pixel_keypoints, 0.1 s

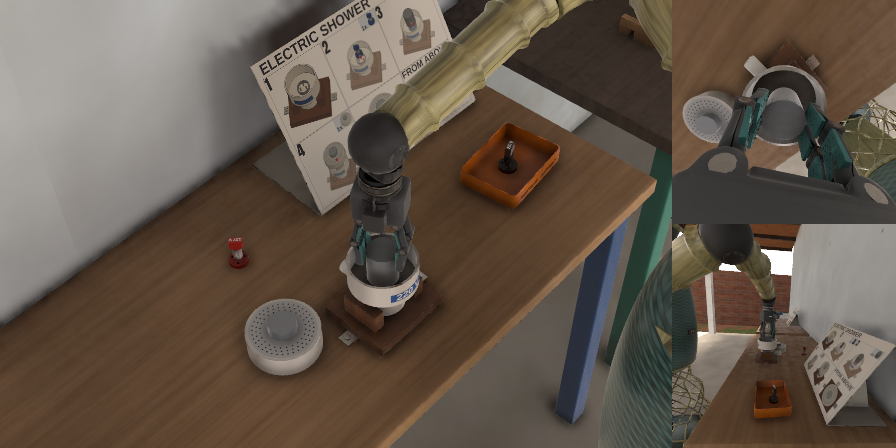R 72 40 1619, 6 66 75, 96 16 -22, 50. Camera 1388, -5 -66 -75

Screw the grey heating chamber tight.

R543458499530524503560551495
